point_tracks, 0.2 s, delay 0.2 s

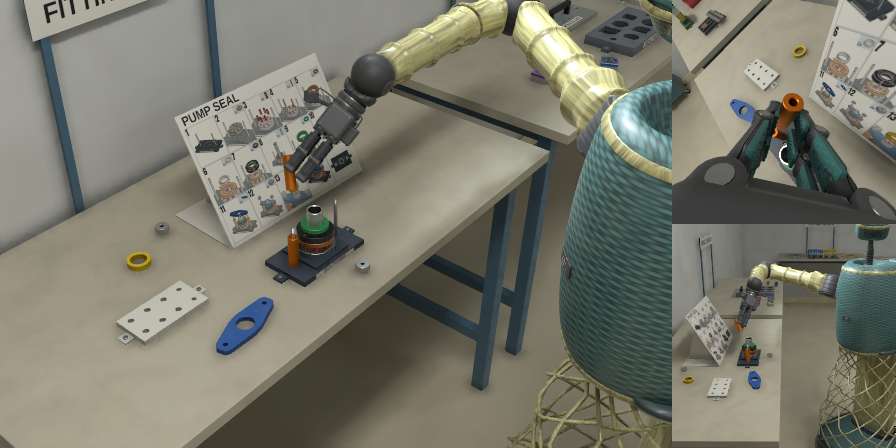R -72 -112 1714, -62 77 14, 10 -9 99, 21. Base. Camera 1112, 0 -81 -58
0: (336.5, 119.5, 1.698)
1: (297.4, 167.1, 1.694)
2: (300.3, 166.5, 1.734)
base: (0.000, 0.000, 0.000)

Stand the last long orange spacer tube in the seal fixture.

0: (364.1, 116.9, 1.720)
1: (328.1, 165.7, 1.723)
2: (324.6, 161.0, 1.751)
